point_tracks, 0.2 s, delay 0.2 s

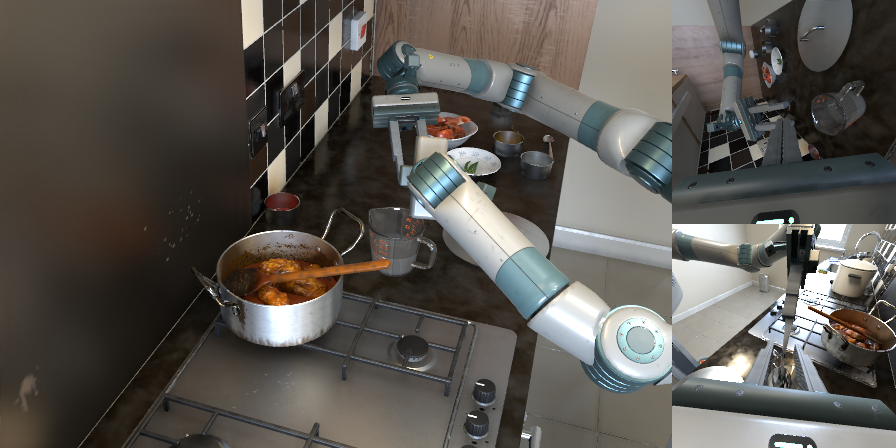R 146 -99 1388, 7 89 -44, -100 6 -3, 36. L 148 -92 1316, 0 -13 99, -8 99 13, 1. Camera 881, 2 -83 -55
0: (405.3, 118.1, 1.441)
1: (427.2, 169.9, 1.389)
2: (397.6, 171.7, 1.387)
10: (425.4, 175.8, 1.197)
11: (417.0, 177.3, 1.317)
12: (418.0, 165.8, 1.315)

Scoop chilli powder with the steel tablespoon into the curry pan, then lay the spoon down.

0: (404.1, 109.9, 1.450)
1: (429.5, 160.8, 1.397)
2: (392.3, 163.0, 1.395)
10: (426.0, 176.0, 1.196)
11: (417.5, 177.2, 1.316)
12: (418.5, 166.1, 1.313)
